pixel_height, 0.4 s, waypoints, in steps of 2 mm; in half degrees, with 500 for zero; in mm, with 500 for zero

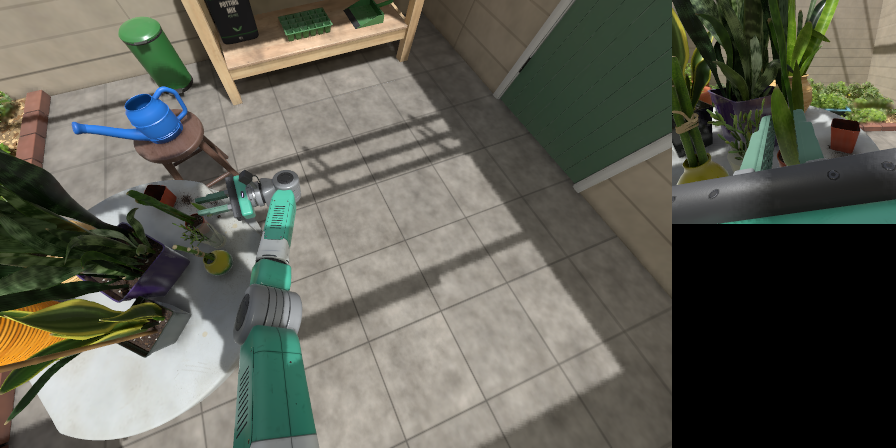R -348 528 254, -95 -9 -31, -28 -22 93, 22. Camera 1223, 0 93 36, 100 0 0

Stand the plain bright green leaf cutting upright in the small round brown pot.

R191209346503501503498
